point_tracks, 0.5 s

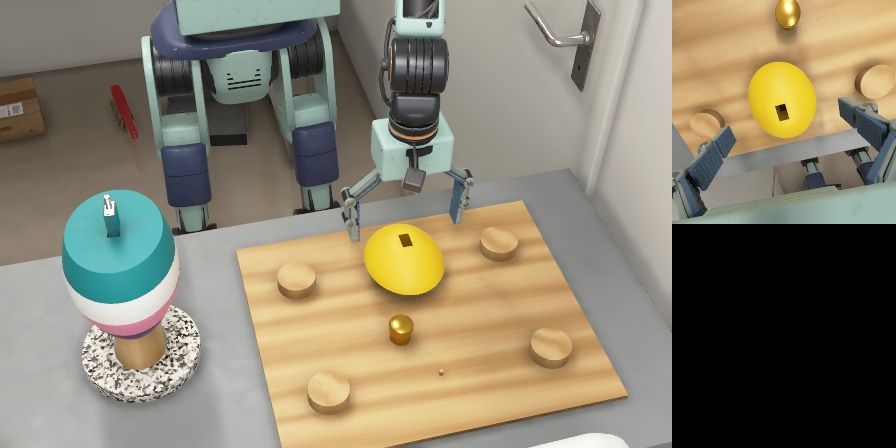R 98 4 1358, -1 70 71, -97 17 -17, 138. Base. Camera 1065, 0 -70 -71
0: (409.1, 163.1, 1.273)
1: (456.9, 216.9, 1.372)
2: (349.9, 235.6, 1.345)
base: (0.000, 0.000, 0.000)

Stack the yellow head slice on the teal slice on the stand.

0: (408.2, 190.7, 1.307)
1: (452.4, 242.0, 1.406)
2: (353.0, 259.1, 1.381)
